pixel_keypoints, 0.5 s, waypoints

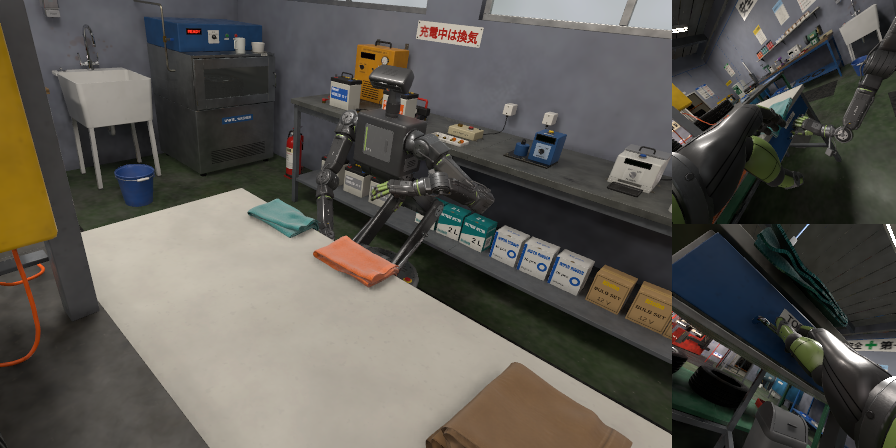R -203 90 1705, -75 54 -38, -20 -73 -65, 0, tips 64 95 80, 23 80 105, 5 84 111, -13 79 106, -32 69 91. L 184 -83 1582, -50 65 57, 83 54 12, 80, tips 15 1 124, 21 -93 125, 4 -94 125, -13 -95 122, -28 -96 107. Base. Camera 1549, 8 -88 -47

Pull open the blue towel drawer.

R472508501450536501449531501t500501499i499495496m500494496r500496497l501497499 L566433500557476500537456500t500500500i500500500m500500500r500500500l500500500 B500500500
